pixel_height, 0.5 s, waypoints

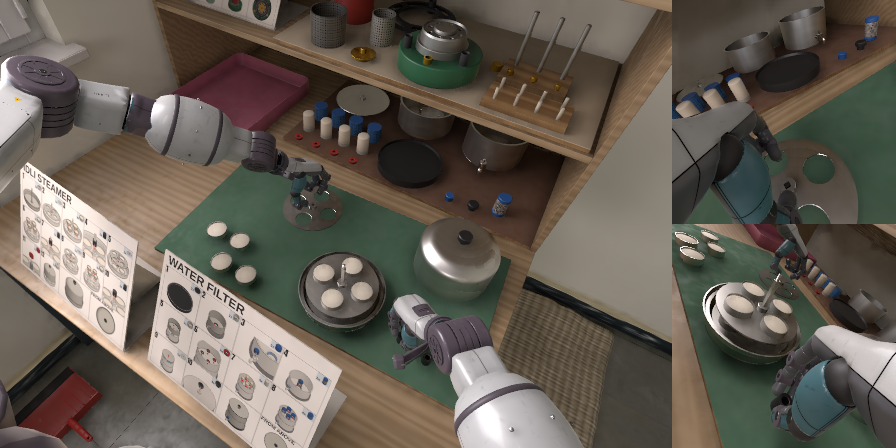R 179 852 377, -1 100 1, -20 -1 98, 12, tips 22 41 153, 34 72 154, 9 74 154. L -37 878 812, 18 97 -16, -66 0 -75, 26, tips 24 -24 136, 25 -87 135, 8 -54 92. Base. Camera 926, 3 77 63, 100 -3 0

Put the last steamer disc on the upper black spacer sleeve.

R374291150499498499488t501509498i499497499m500495498 L312198047500500500496t500496497i500500500m500500501 B500500500
